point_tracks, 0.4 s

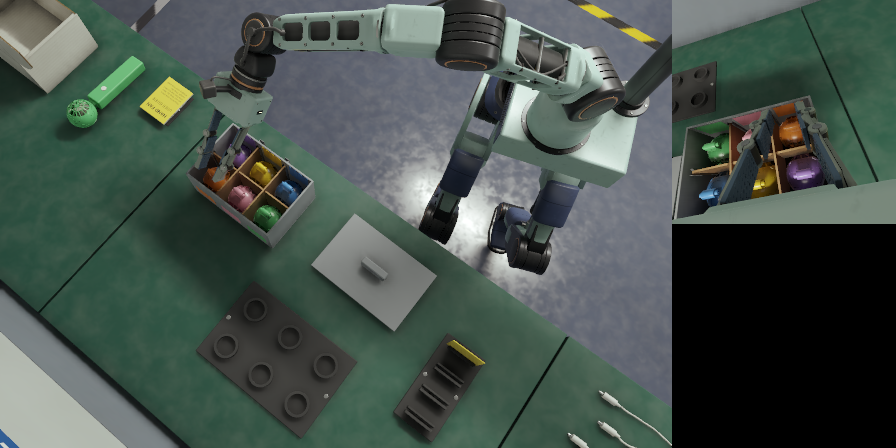R -246 -118 1051, -45 76 48, -79 -59 19, 34. Base. Camera 1083, 0 -31 -95
0: (233.0, 112.2, 0.994)
1: (221.5, 171.6, 1.046)
2: (201.4, 156.2, 1.057)
base: (0.000, 0.000, 0.000)

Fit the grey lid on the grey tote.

0: (279.4, 131.6, 0.976)
1: (270.0, 198.3, 1.014)
2: (233.3, 170.4, 1.032)
